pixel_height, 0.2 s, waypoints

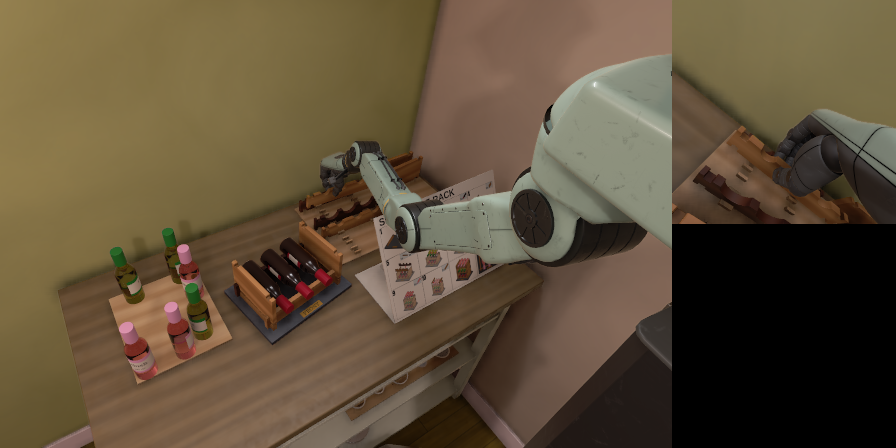R 44 907 1090, 4 99 10, -54 -7 84, 6, tips 20 44 148, 30 69 150, 8 69 150, -13 50 69. Base. Camera 1012, 4 70 72, 100 -6 0

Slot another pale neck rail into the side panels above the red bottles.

R332188105500500500494t503525490i498489495m499487494r500501498
